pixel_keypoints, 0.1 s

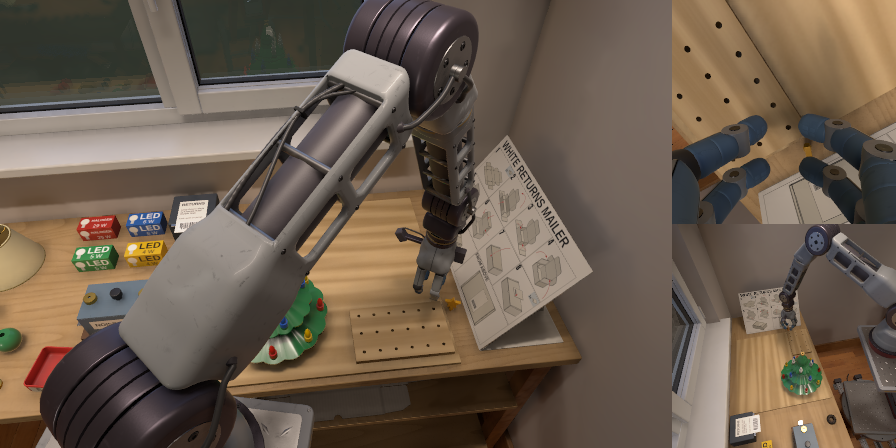R 205 131 967, 1 70 72, 43 -65 63, 22, tips 18 -19 147, 18 19 147, -18 19 147, -18 -19 146. Base. Camera 908, -2 -69 -73

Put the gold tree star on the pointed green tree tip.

R615544525604609520607582526t500499500i500500500m500501500r500500500 B500500500
